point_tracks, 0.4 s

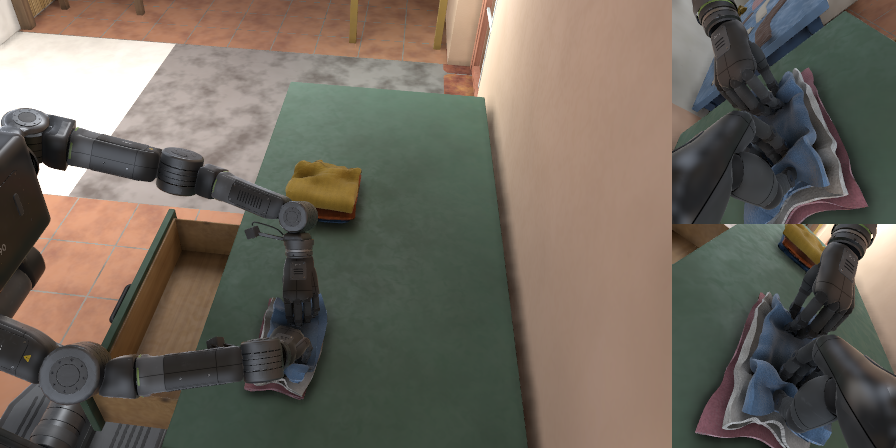R -110 290 1217, 0 68 73, 29 -70 65, 7, tips 16 41 120, 20 62 125, 4 63 125, -13 61 122, -28 61 109. L -95 202 1311, -2 78 63, -5 -63 78, 8, tips 17 -39 121, 20 -63 125, 4 -62 124, -13 -61 122, -28 -60 109. Base. Camera 1878, 2 -73 -68
0: (277.7, 330.9, 1.130)
1: (279.8, 368.1, 1.209)
2: (284.2, 357.2, 1.226)
3: (0.016, 0.041, 0.120)
4: (0.020, 0.062, 0.125)
5: (0.004, 0.063, 0.125)
6: (-0.013, 0.061, 0.122)
7: (-0.028, 0.061, 0.109)
10: (291.1, 274.2, 1.236)
11: (292.8, 308.3, 1.322)
12: (292.7, 317.7, 1.300)
13: (0.017, -0.039, 0.121)
14: (0.020, -0.063, 0.125)
15: (0.004, -0.062, 0.124)
16: (-0.013, -0.061, 0.122)
17: (-0.028, -0.060, 0.109)
base: (0.000, 0.000, 0.000)

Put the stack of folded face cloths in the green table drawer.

0: (279.3, 329.2, 1.139)
1: (281.5, 365.0, 1.219)
2: (284.8, 356.9, 1.232)
3: (0.021, 0.074, 0.102)
4: (0.020, 0.037, 0.115)
5: (0.005, 0.048, 0.120)
6: (-0.013, 0.055, 0.121)
7: (-0.028, 0.057, 0.109)
10: (291.6, 277.8, 1.235)
11: (293.1, 312.9, 1.318)
12: (293.0, 319.7, 1.302)
13: (0.021, -0.074, 0.101)
14: (0.020, -0.036, 0.115)
15: (0.005, -0.047, 0.119)
16: (-0.012, -0.055, 0.122)
17: (-0.028, -0.056, 0.109)
